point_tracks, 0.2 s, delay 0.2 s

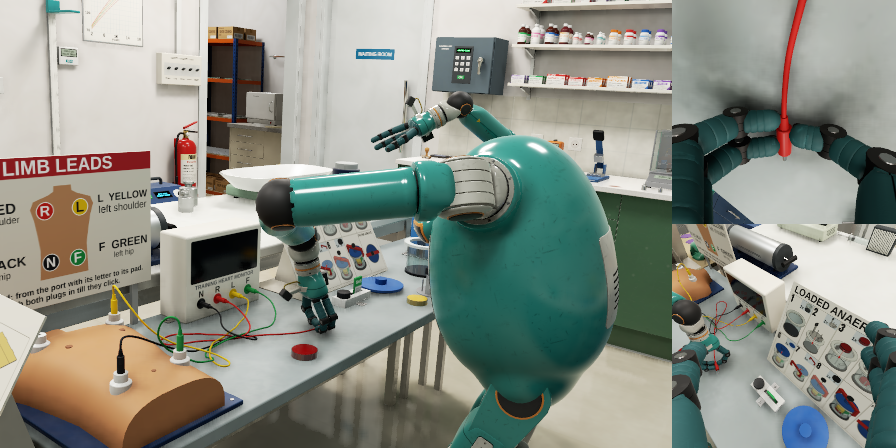R 129 -213 1663, -88 47 -4, -16 -22 96, 126, tips 0 -75 146, 12 74 147, -12 74 147. L -36 249 1460, 18 95 26, -52 -13 84, 6, tips 0 13 130, 12 -11 130, -12 -10 131. Base. Camera 558, 6 -98 -21
0: (421.8, 123.4, 1.669)
1: (389.5, 146.7, 1.593)
2: (376.6, 141.5, 1.734)
3: (0.000, -0.075, 0.146)
4: (0.012, 0.074, 0.147)
5: (-0.012, 0.074, 0.147)
10: (310.0, 281.5, 1.429)
11: (317.0, 327.0, 1.471)
12: (322.6, 330.0, 1.449)
13: (0.000, 0.013, 0.130)
14: (0.012, -0.011, 0.130)
15: (-0.012, -0.010, 0.131)
base: (0.000, 0.000, 0.000)

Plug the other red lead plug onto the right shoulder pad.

0: (421.7, 123.4, 1.669)
1: (389.4, 146.7, 1.593)
2: (376.5, 141.6, 1.734)
10: (309.9, 282.0, 1.430)
11: (317.6, 327.8, 1.469)
12: (321.9, 330.1, 1.452)
13: (0.000, 0.001, 0.121)
14: (0.012, -0.001, 0.125)
15: (-0.012, 0.001, 0.125)
